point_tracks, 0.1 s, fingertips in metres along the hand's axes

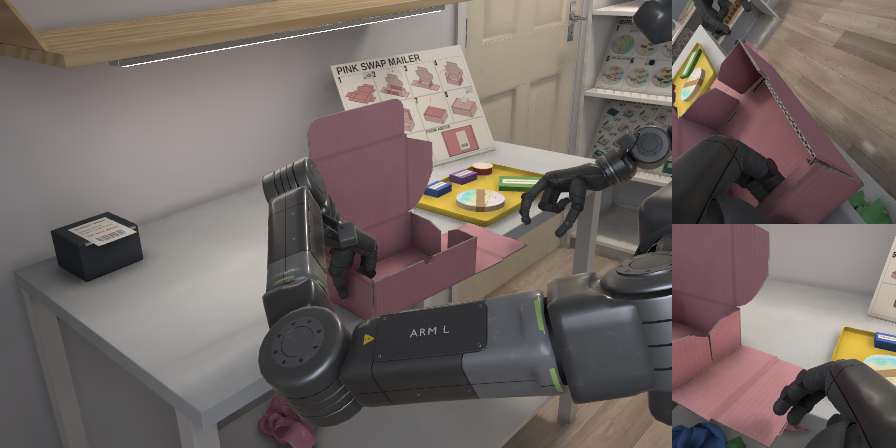R 381 -1 1224, -44 90 1, -76 -38 52, 50, tips 15 15 125, 24 79 125, 7 80 126, -10 40 66, -21 39 59. L 20 104 1056, -9 87 48, -81 22 -55, 4, tips 16 -38 123, 22 -57 124, 6 -56 123, -10 -43 54, -22 -42 51. Base. Camera 549, -5 -92 -39
0: (571.9, 163.2, 1.223)
1: (561.1, 229.5, 1.205)
2: (525.7, 215.2, 1.242)
3 thumb: (0.015, 0.015, 0.125)
4 index: (0.024, 0.079, 0.125)
5 middle: (0.007, 0.080, 0.126)
6 ring: (-0.010, 0.040, 0.066)
7 little: (-0.021, 0.039, 0.059)
10: (355.3, 222.8, 0.998)
11: (341.4, 291.0, 1.050)
12: (353.4, 286.9, 1.063)
13 thumb: (0.016, -0.038, 0.123)
14 index: (0.022, -0.057, 0.124)
15 middle: (0.006, -0.056, 0.123)
16 ring: (-0.010, -0.043, 0.054)
17 little: (-0.022, -0.042, 0.051)
base: (0.000, 0.000, 0.000)

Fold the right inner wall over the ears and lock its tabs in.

0: (578.0, 183.6, 1.246)
1: (564.0, 247.3, 1.223)
2: (530.0, 231.9, 1.263)
3 thumb: (0.015, 0.014, 0.124)
6 ring: (-0.010, 0.040, 0.065)
7 little: (-0.021, 0.039, 0.060)
10: (354.7, 230.3, 1.003)
11: (342.8, 298.3, 1.054)
12: (352.8, 294.8, 1.065)
13 thumb: (0.019, -0.067, 0.108)
14 index: (0.021, -0.045, 0.119)
15 middle: (0.005, -0.045, 0.118)
16 ring: (-0.010, -0.043, 0.056)
17 little: (-0.022, -0.042, 0.050)
